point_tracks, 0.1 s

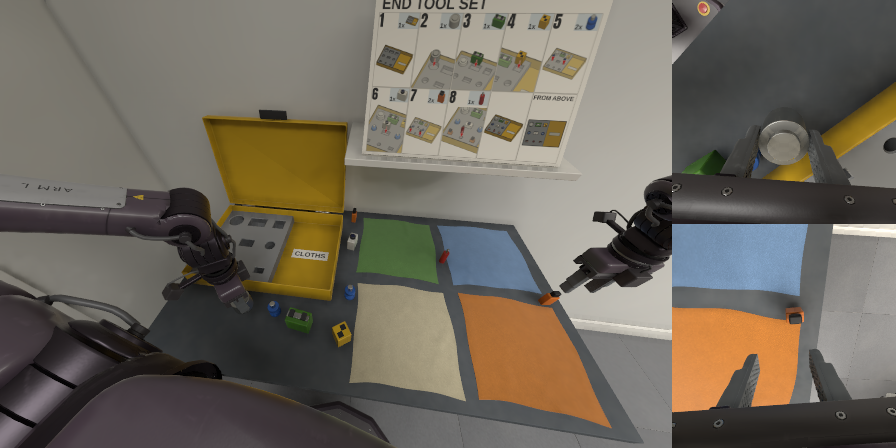R 570 147 523, 0 70 71, 100 -1 1, 50. L -241 187 559, 0 71 71, -60 -57 57, 47. Base. Head 22 45. Camera 608, 0 -71 -71
0: (626.4, 254.8, 0.438)
1: (564.2, 285.9, 0.523)
2: (593.9, 285.6, 0.524)
10: (221.3, 271.4, 0.474)
11: (234.0, 288.1, 0.578)
12: (243.5, 308.4, 0.540)
base: (0.000, 0.000, 0.000)
head: (0.382, 0.784)

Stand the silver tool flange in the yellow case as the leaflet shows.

0: (626.6, 255.0, 0.438)
1: (564.3, 286.1, 0.523)
2: (594.1, 285.7, 0.523)
10: (214.1, 257.8, 0.451)
11: (229.2, 279.2, 0.553)
12: (237.4, 296.7, 0.520)
